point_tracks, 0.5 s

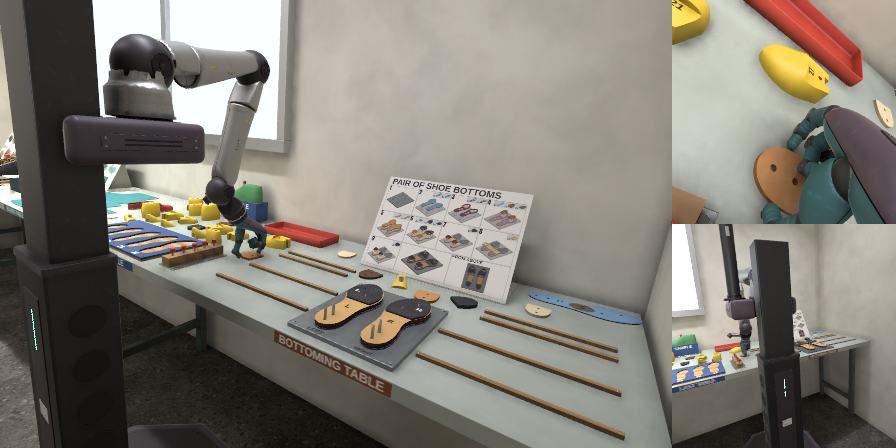R -268 94 1164, -7 97 22, 63 -13 76, 39, tips 15 10 114, 15 84 115, 7 44 74, -10 40 66, -21 39 60. Base. Camera 378, 7 -97 -23
0: (249.0, 215.6, 1.137)
1: (240.4, 255.3, 1.141)
2: (255.8, 251.7, 1.186)
3: (0.015, 0.010, 0.114)
4: (0.015, 0.084, 0.115)
5: (0.007, 0.044, 0.074)
6: (-0.010, 0.040, 0.066)
7: (-0.021, 0.039, 0.060)
base: (0.000, 0.000, 0.000)

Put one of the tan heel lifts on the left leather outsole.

0: (249.0, 216.4, 1.137)
1: (241.1, 255.9, 1.144)
2: (254.7, 252.8, 1.183)
3: (0.015, 0.015, 0.109)
4: (0.016, 0.077, 0.108)
